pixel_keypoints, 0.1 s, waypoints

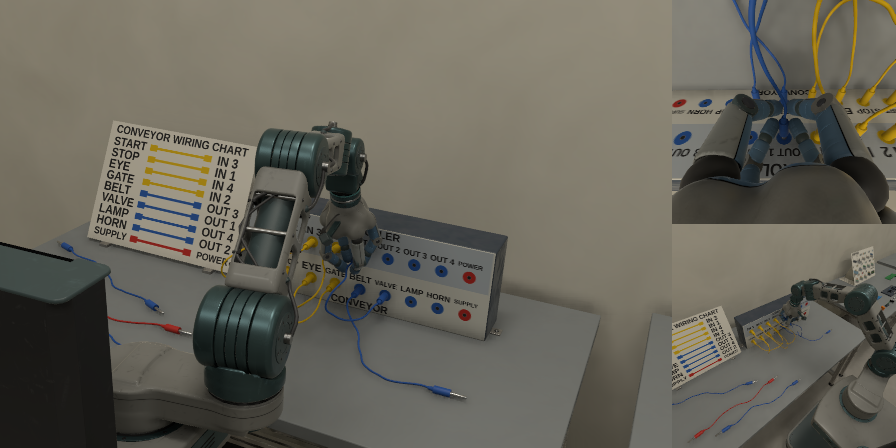R 32 78 1610, 8 78 61, -35 -56 76, 19, tips 0 -16 158, 17 0 158, 0 22 158, -23 0 158. Base. Camera 1625, 5 -92 -38

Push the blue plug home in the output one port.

R510486500517560504513551496t500509495i487500492m500482492r520500492 B500500500
